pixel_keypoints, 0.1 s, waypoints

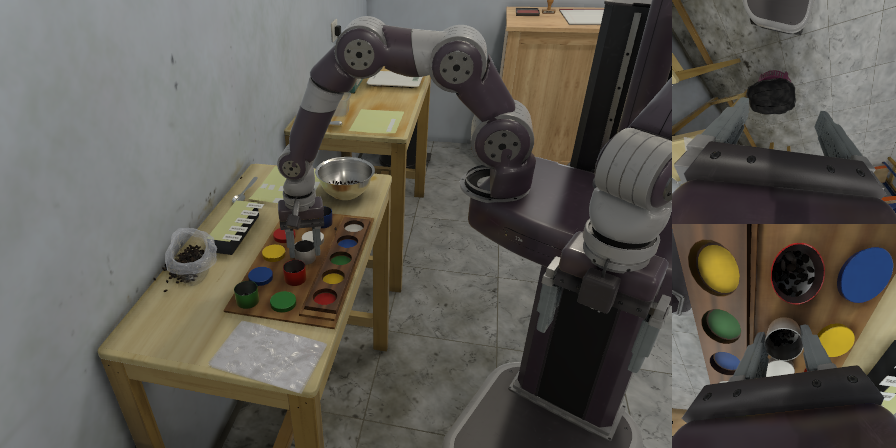R -71 57 1224, 5 83 55, -99 9 -5, 46. L 300 133 636, 4 83 55, 77 32 -55, 94. Base. Camera 755, -4 -83 -55

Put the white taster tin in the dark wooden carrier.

R464465498480531497455534497 L776546500803700500704637500 B500500500
